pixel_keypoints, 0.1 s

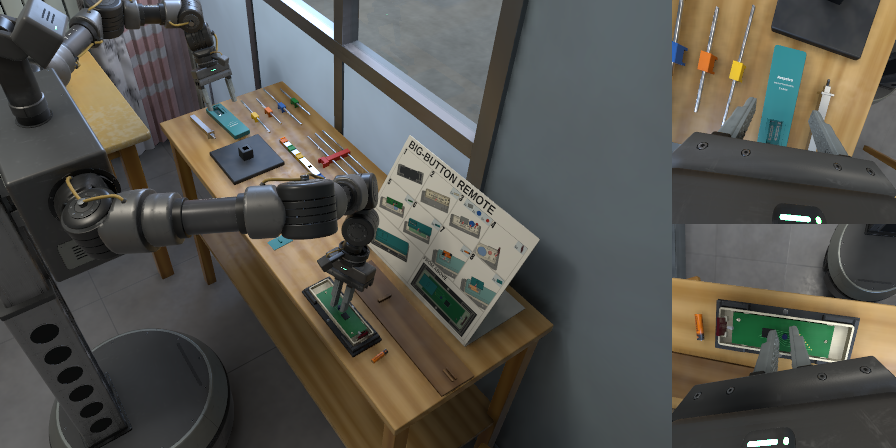R 9 183 1355, -21 86 46, -81 -42 42, 16. L -362 -385 1868, 24 86 45, -80 44 -42, 74. Base. Camera 1133, 0 -70 -71

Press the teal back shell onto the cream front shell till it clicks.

R514553500509624500496612500 L375271513374334514399319514 B500500500
